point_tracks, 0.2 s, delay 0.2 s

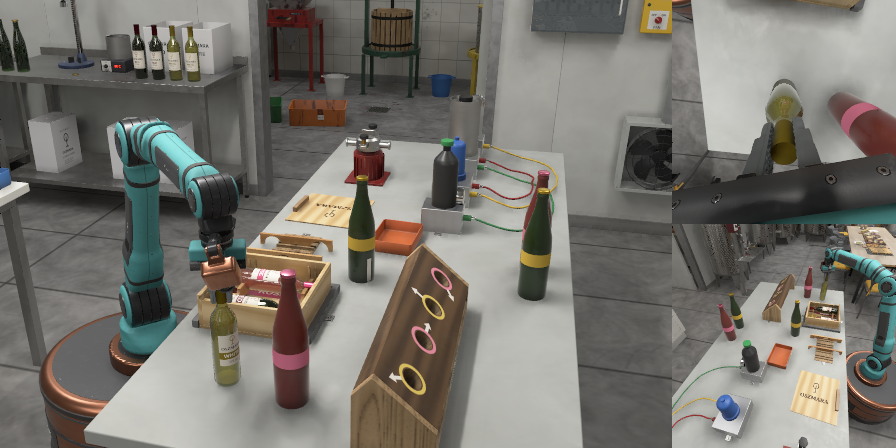R -238 150 1471, 0 91 41, 100 -4 8, 22. Base. Camera 938, 0 -92 -40
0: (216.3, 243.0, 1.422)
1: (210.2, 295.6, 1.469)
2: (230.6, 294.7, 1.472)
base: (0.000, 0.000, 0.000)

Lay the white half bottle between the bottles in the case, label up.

0: (217.1, 221.6, 1.393)
1: (216.1, 275.4, 1.442)
2: (225.9, 276.0, 1.440)
